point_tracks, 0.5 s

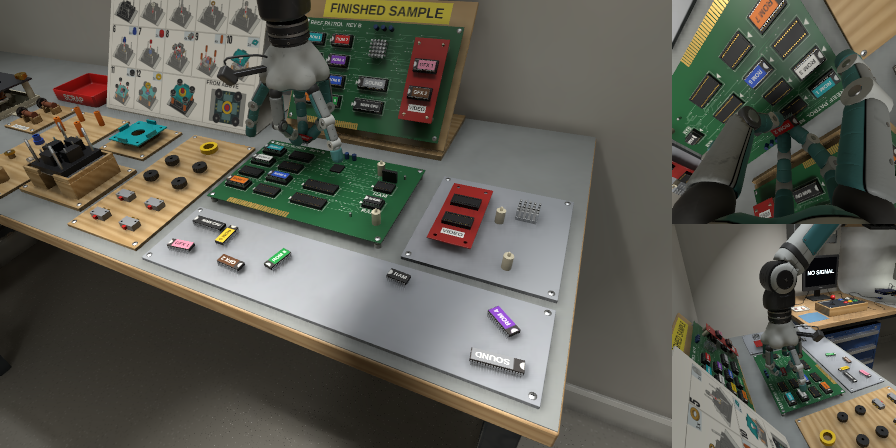R -55 -149 726, 7 77 64, 56 -56 61, 14, tips 0 -14 146, 88 -29 145, 9 13 145, -9 12 146, -89 -29 145. Camera 406, -7 -77 -64
0: (291.4, 60.1, 0.649)
1: (295.1, 137.6, 0.715)
2: (307.6, 128.6, 0.736)
3: (0.000, -0.014, 0.146)
4: (0.088, -0.029, 0.145)
5: (0.009, 0.013, 0.145)
6: (-0.009, 0.012, 0.146)
7: (-0.089, -0.029, 0.145)

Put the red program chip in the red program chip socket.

0: (289.2, 73.0, 0.677)
1: (296.2, 144.7, 0.747)
2: (302.2, 139.0, 0.760)
3: (0.000, -0.008, 0.142)
5: (0.007, 0.007, 0.142)
6: (-0.007, 0.007, 0.143)
